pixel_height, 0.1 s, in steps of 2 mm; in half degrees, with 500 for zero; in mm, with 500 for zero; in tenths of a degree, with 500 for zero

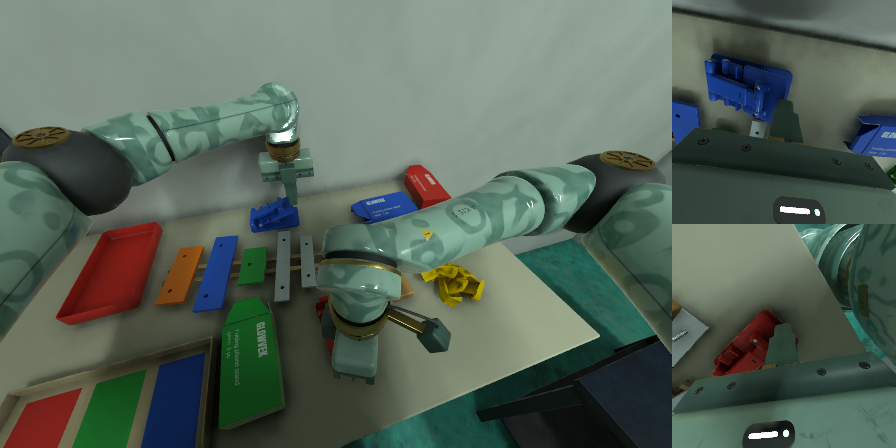R 33 388 97, 5 99 -14, -17 -13 -98, 0. L -108 353 441, 0 100 0, 98 0 21, 0. Base. Camera 1236, 0 71 71, 100 0 0

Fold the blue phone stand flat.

R356357424500500500501 L295206429500500500501 B500500500
